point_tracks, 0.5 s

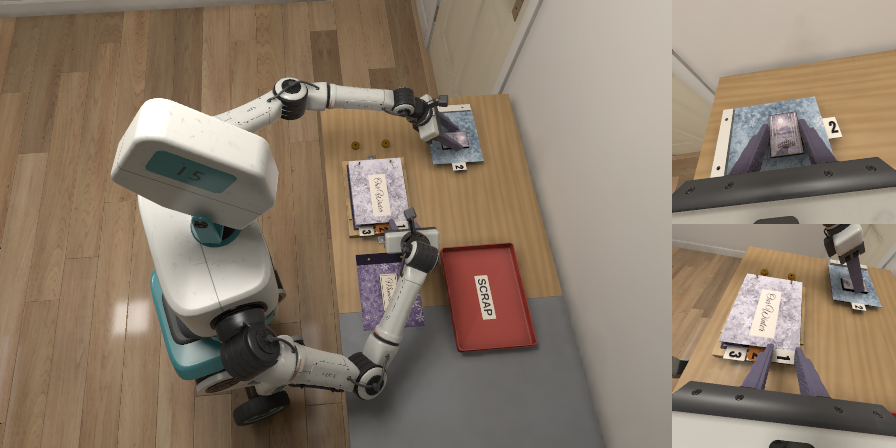R 176 -1 1477, -7 -29 96, 100 -7 5, 39. L 354 -256 1621, 68 26 68, 8 90 -42, 55. Base. Camera 2193, 1 -42 -91
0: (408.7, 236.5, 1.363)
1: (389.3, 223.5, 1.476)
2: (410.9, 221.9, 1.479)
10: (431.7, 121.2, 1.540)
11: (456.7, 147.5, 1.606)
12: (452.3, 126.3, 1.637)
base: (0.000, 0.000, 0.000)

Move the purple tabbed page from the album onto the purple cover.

0: (409.9, 233.3, 1.343)
1: (392.0, 220.1, 1.457)
2: (410.2, 218.8, 1.459)
10: (433.0, 116.3, 1.519)
11: (458.0, 141.6, 1.587)
12: (454.1, 123.1, 1.615)
